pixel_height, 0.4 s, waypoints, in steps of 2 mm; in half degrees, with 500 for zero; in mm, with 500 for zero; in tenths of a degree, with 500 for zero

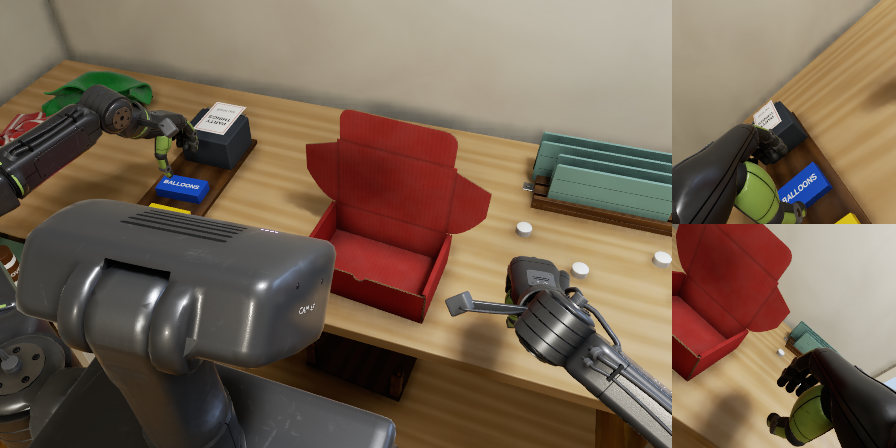R 248 673 500, 7 96 25, 23 -26 94, 35, tips 15 22 124, 21 71 125, 4 72 125, -12 72 121, -28 74 109. L -325 695 883, 3 100 7, -39 8 -92, 64, tips 15 -7 124, 21 -86 125, 3 -86 125, -13 -87 122, -27 -88 109. Base. Camera 1618, -1 71 71, 100 2 0

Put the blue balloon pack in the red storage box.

R512303472500500500499t500500501m499500500r500499500l500501500 L175167442499487500499t500500500i501500500m500500500r500500500l500501500 B500500500
